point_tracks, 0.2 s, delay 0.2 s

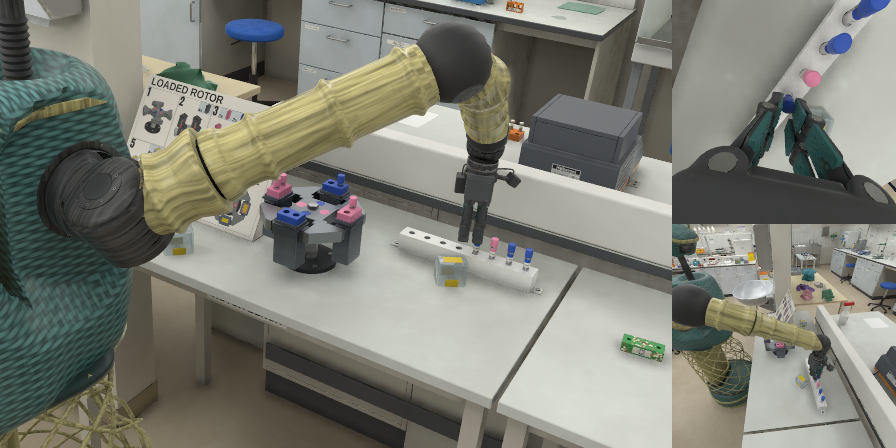R 290 18 1716, -7 88 47, -17 45 -88, 15. Base. Camera 881, 7 -88 -46
0: (478.6, 180.6, 1.660)
1: (470.4, 227.6, 1.731)
2: (470.0, 235.0, 1.701)
base: (0.000, 0.000, 0.000)

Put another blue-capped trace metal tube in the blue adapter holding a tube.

0: (481.3, 164.5, 1.644)
1: (472.8, 213.1, 1.713)
2: (472.5, 219.3, 1.687)
